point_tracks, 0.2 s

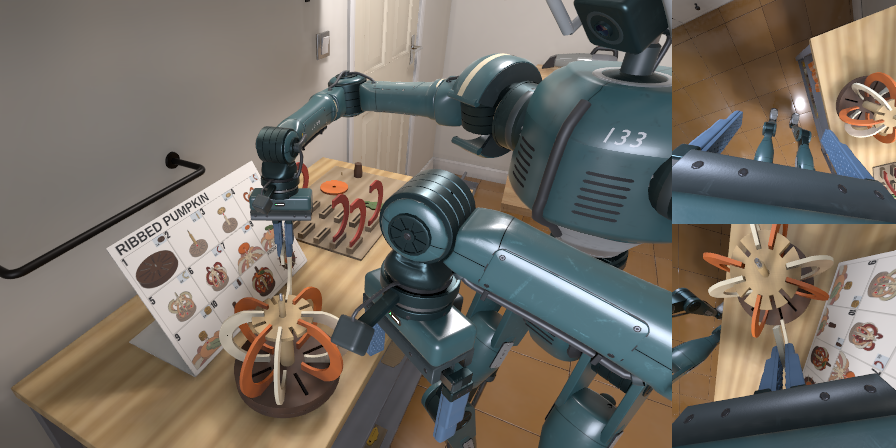R -100 50 849, 1 90 45, -100 -1 3, 6. L 75 168 463, 1 84 54, -49 -47 73, 110. Base. Camera 719, -1 -84 -54
0: (280.2, 191.4, 0.795)
1: (290.6, 248.5, 0.848)
2: (277.5, 248.4, 0.849)
10: (416.3, 296.5, 0.398)
11: (372.1, 340.0, 0.511)
12: (447.4, 430.9, 0.415)
base: (0.000, 0.000, 0.000)

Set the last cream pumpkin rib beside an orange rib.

0: (279.7, 208.8, 0.802)
1: (288.2, 266.6, 0.847)
2: (277.9, 266.6, 0.848)
10: (416.5, 295.9, 0.398)
11: (372.2, 339.5, 0.511)
12: (447.5, 430.2, 0.415)
